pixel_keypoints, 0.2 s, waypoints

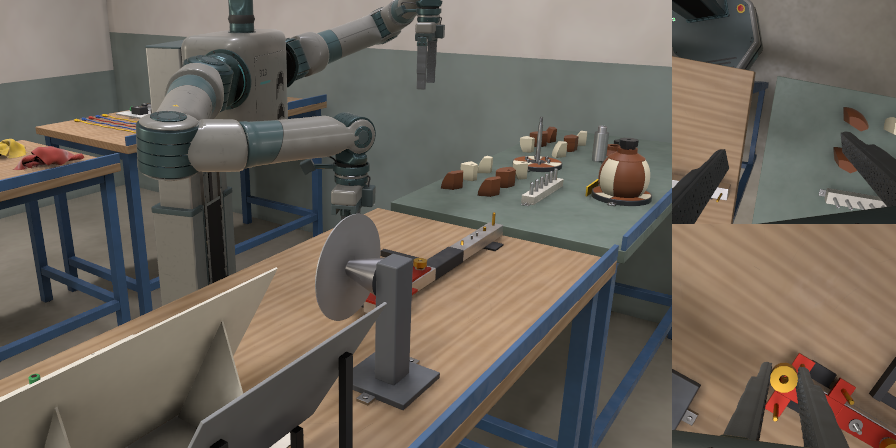R 29 76 1361, 0 94 34, 24 -33 91, 29. L 259 -409 1977, 1 94 34, 31 -32 89, 128. Base. Camera 648, -1 -94 -33

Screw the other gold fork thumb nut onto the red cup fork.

R544457534543543543542538523 L590223500593282500583292500 B500500500
